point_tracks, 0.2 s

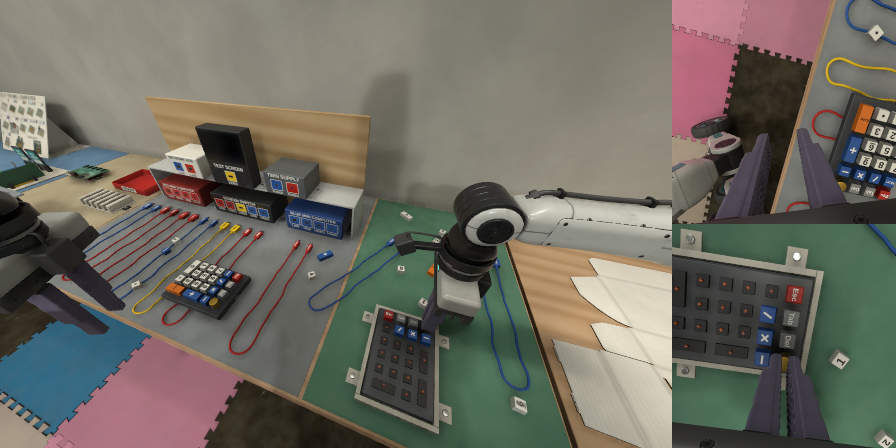R 181 188 434, 0 77 63, 33 -60 73, 7. L -380 150 368, 0 78 63, -6 -63 77, 29. Base. Head -8 39. Camera 475, 0 -78 -63
0: (448.2, 282.5, 0.358)
1: (428.3, 326.5, 0.424)
2: (428.6, 313.8, 0.444)
10: (43.4, 266.9, 0.292)
11: (114.2, 301.1, 0.387)
12: (92.0, 329.4, 0.349)
base: (0.000, 0.000, 0.000)
head: (-0.145, 0.683)

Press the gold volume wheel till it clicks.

0: (447.1, 284.6, 0.361)
1: (427.5, 328.2, 0.427)
2: (427.9, 314.9, 0.448)
